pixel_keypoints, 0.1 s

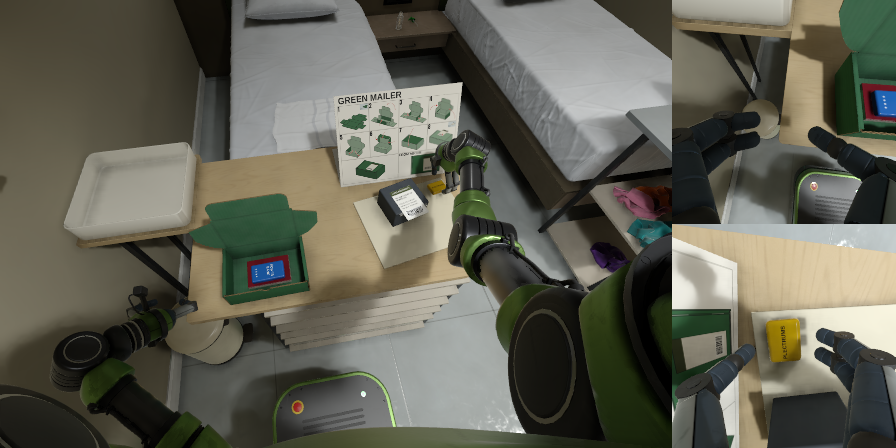R 357 -149 1044, 11 49 87, 37 79 -49, 66, tips 0 -41 145, 12 43 147, -12 42 147. L -405 193 749, -18 -13 97, 98 -14 17, 46, tips 0 33 130, 12 -31 130, -12 -31 131. Base. Head -10 58. Camera 864, 0 -53 -85

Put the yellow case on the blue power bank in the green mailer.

R608404513596426509608450515t500502500i500497500m500498500 L315649500351613501318621499t500500500i500500500m500500500 B500500500 E501500
